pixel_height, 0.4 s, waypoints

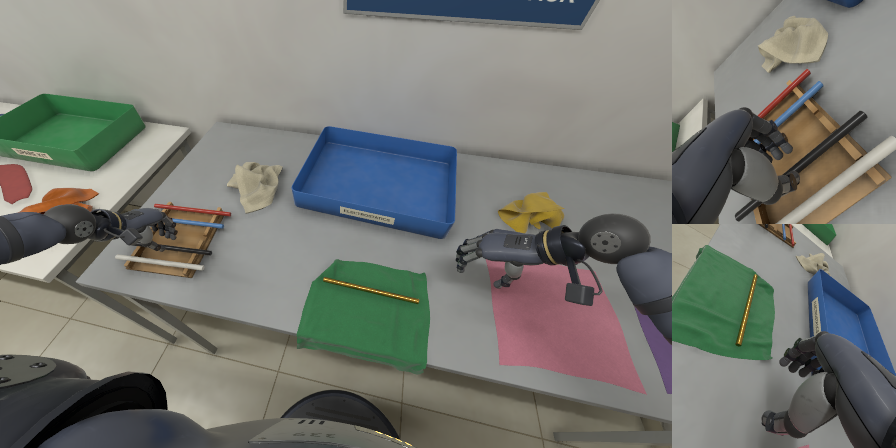R 306 520 269, 0 100 0, -84 0 54, 60, tips 15 9 124, 21 84 125, 4 84 125, -13 84 121, -28 87 109. L -444 587 400, 0 100 0, -28 0 -96, 23, tips 15 -28 124, 21 -66 125, 4 -66 125, -13 -66 122, -28 -68 109. Base. Head 10 52. Camera 642, 0 79 61, 100 0 0

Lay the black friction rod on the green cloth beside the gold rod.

R479274122500500500501t500500500i500500500m500500500r500500500l500500500 L169246031500501500499t500499500i500500500m500500499r500500500l500500500 B500500500 E500500
